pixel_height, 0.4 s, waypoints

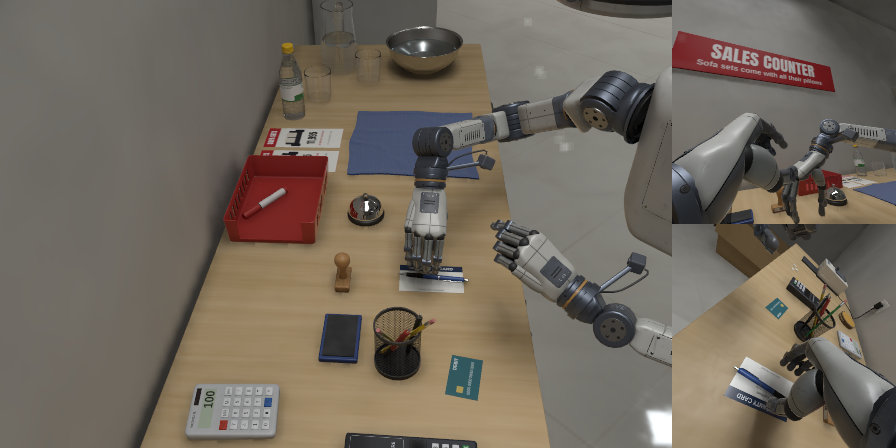R 146 825 914, 0 100 0, -17 0 -99, 52, tips 15 13 125, 21 80 126, 4 80 125, -12 78 122, -28 84 110. L 245 693 812, -49 26 83, 52 85 4, 17, tips 15 -24 124, 15 -70 125, 7 -43 74, -10 -40 66, -22 -39 60. Camera 888, -3 63 78, 100 5 0

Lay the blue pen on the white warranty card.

R434230127500500500508t500495500i500503500m500504500r500507499l500503500 L502235195500500500499t500500500i500500500m500500500r500500499l500500500
